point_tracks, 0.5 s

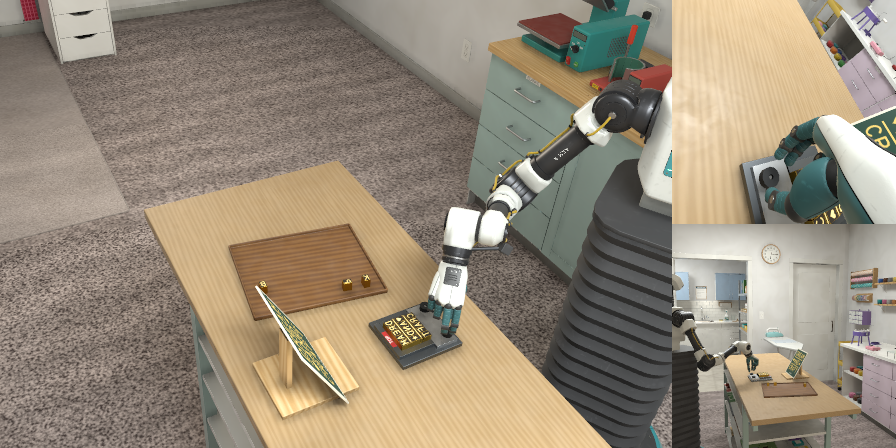R 257 220 1596, -4 79 61, -26 58 -77, 33, tips 15 22 124, 23 70 125, 6 71 125, -10 40 66, -22 40 59. Base. Camera 1204, 4 -79 -61
0: (456.9, 281.0, 1.522)
1: (450.5, 312.6, 1.616)
2: (447.4, 328.7, 1.575)
3: (0.015, 0.022, 0.124)
4: (0.023, 0.070, 0.125)
5: (0.006, 0.071, 0.125)
6: (-0.010, 0.040, 0.066)
7: (-0.022, 0.040, 0.059)
base: (0.000, 0.000, 0.000)

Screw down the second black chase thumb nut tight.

0: (456.4, 281.0, 1.523)
1: (444.6, 312.4, 1.616)
2: (452.6, 328.9, 1.576)
3: (0.015, 0.023, 0.124)
7: (-0.022, 0.040, 0.060)
